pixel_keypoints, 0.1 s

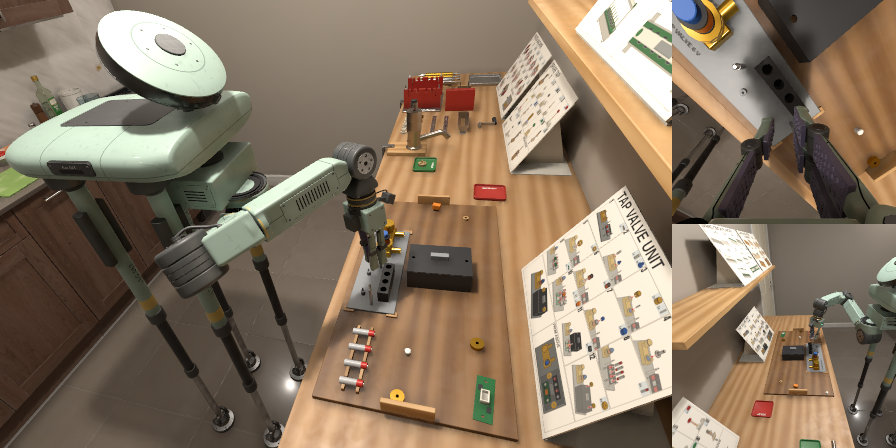R 88 78 874, 21 84 50, 57 31 -76, 21. Base. Camera 727, -12 -79 -60

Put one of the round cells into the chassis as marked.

R522511446527575442534589433 B500500500
